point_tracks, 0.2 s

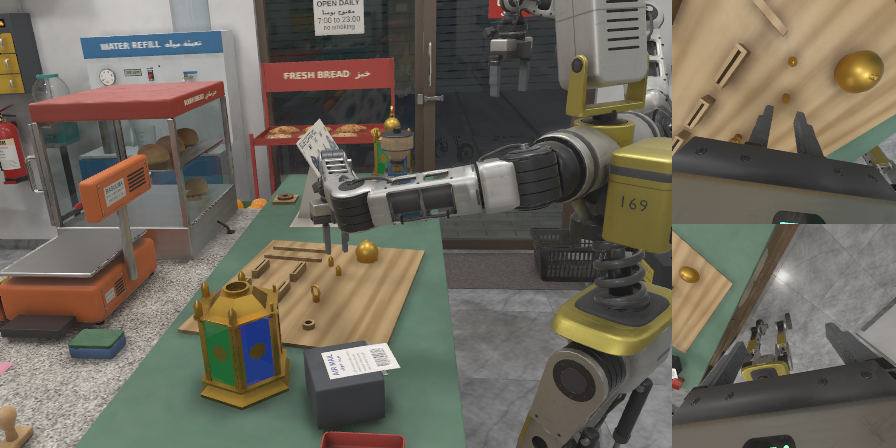R 435 -339 1417, 5 94 34, 76 -25 59, 110. L 1 57 1359, 5 94 34, 97 -12 21, 30. Base. Camera 603, -5 -94 -34
0: (511.0, 37.6, 1.376)
1: (492.7, 90.8, 1.378)
2: (522.9, 85.0, 1.455)
10: (333.3, 199.2, 1.318)
11: (345.6, 245.3, 1.364)
12: (325.5, 248.1, 1.354)
base: (0.000, 0.000, 0.000)

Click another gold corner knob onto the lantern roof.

0: (511.1, 37.4, 1.375)
1: (492.7, 90.7, 1.377)
2: (523.0, 84.9, 1.454)
10: (333.6, 201.5, 1.323)
11: (346.0, 247.4, 1.369)
12: (325.9, 250.1, 1.359)
